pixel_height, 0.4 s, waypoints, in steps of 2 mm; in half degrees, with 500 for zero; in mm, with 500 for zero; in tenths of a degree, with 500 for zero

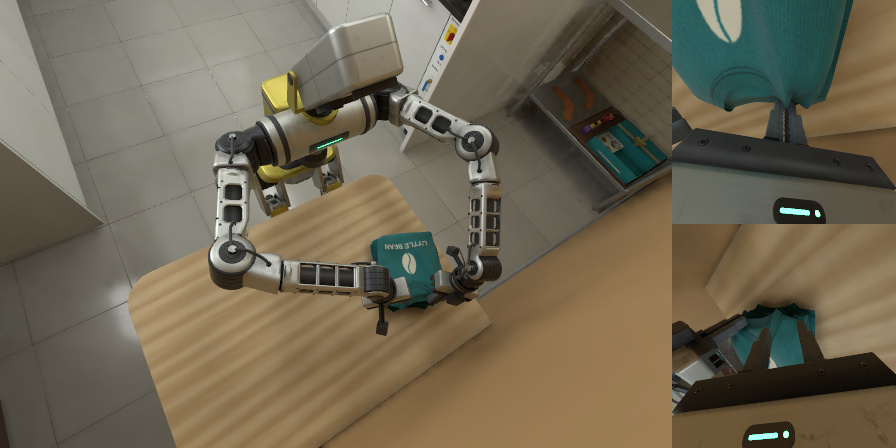R 258 844 166, 45 89 -1, -88 44 -17, 36. L 388 886 183, -20 97 -16, 97 17 -16, 4. Base. Camera 1768, 11 91 41, 99 -12 0

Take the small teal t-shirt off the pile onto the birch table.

R398302459498501515496 L434298444501508518502 B500500500
